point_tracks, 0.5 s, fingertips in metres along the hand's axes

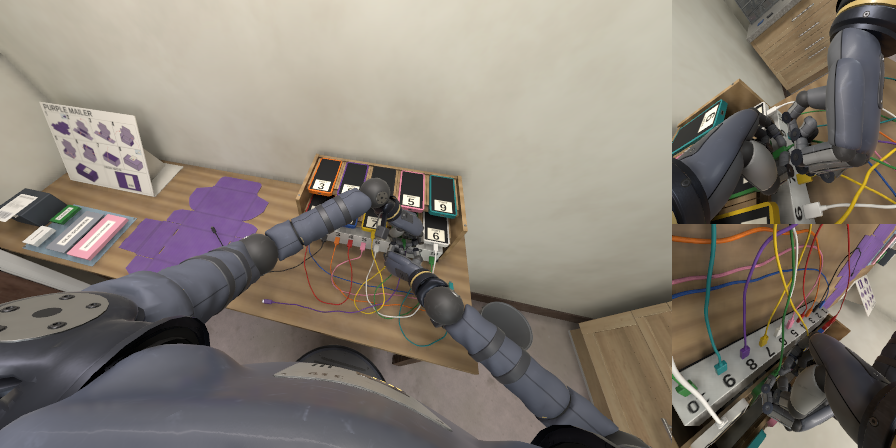R 198 69 653, 35 -59 73, -88 6 47, 5, tips 17 32 106, 18 62 107, 7 43 74, -10 40 66, -21 39 59. L 205 65 676, 5 63 77, -99 -6 11, 2, tips 17 -34 107, 18 -56 109, 7 -45 63, -10 -43 57, -22 -41 51. Base. Head 14 55. Camera 691, 0 -57 -82
0: (396.9, 278.2, 0.565)
1: (407.3, 246.5, 0.647)
2: (398.5, 246.6, 0.659)
3 thumb: (0.017, 0.032, 0.106)
4 index: (0.018, 0.062, 0.107)
5 middle: (0.007, 0.043, 0.074)
6 ring: (-0.010, 0.040, 0.066)
7 little: (-0.021, 0.039, 0.059)
10: (411.7, 218.9, 0.584)
11: (399.3, 244.4, 0.678)
12: (406.7, 244.9, 0.675)
13 thumb: (0.017, -0.034, 0.107)
14 index: (0.018, -0.056, 0.109)
15 middle: (0.007, -0.045, 0.063)
16 ring: (-0.010, -0.043, 0.057)
17 little: (-0.022, -0.041, 0.051)
base: (0.000, 0.000, 0.000)
head: (0.241, 0.960)

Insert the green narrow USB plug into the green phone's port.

0: (396.5, 276.7, 0.571)
1: (406.9, 245.4, 0.652)
2: (398.0, 245.6, 0.664)
7 little: (-0.021, 0.039, 0.060)
10: (411.3, 218.2, 0.586)
11: (399.3, 243.7, 0.679)
12: (406.1, 244.2, 0.677)
13 thumb: (0.020, -0.056, 0.093)
14 index: (0.023, -0.035, 0.093)
head: (0.243, 0.959)
